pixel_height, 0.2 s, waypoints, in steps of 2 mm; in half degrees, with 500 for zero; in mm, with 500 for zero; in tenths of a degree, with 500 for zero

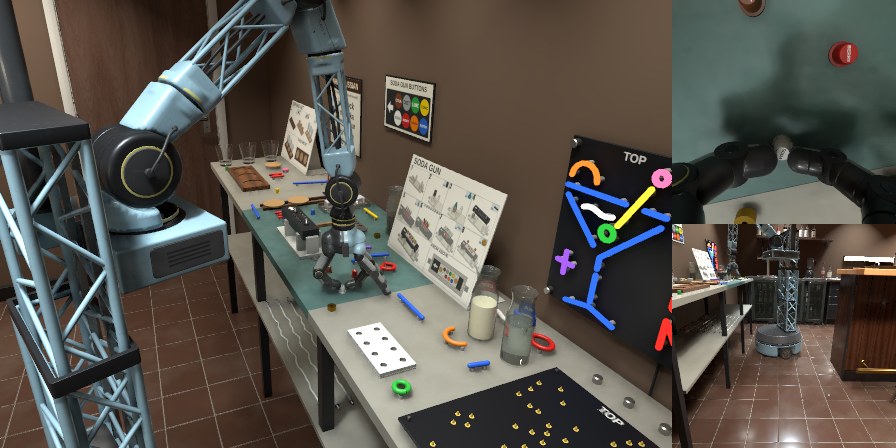R 19 640 1136, 0 100 0, 100 0 8, 8, tips 0 -18 158, 30 110 168, 0 13 160, -30 111 168. Base. Camera 1554, 0 37 93, 100 0 0

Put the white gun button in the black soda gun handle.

R342279467500500500492t500504498i500492505m500495498r500492505 B500500500
